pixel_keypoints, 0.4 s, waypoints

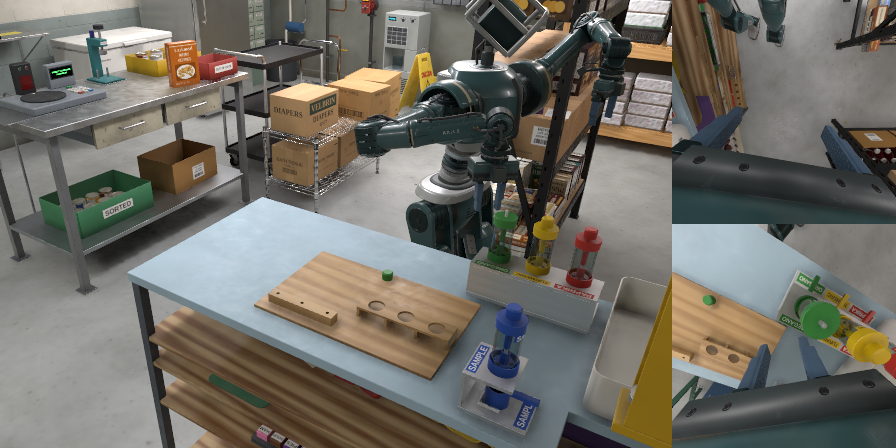R 372 -47 1375, -1 89 45, 99 -5 13, 40. L 821 -330 1737, -1 89 47, 72 -31 62, 110. Base. Camera 861, 1 -88 -47

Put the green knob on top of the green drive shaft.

R602442546587507545609505545 L771282500 B500500500
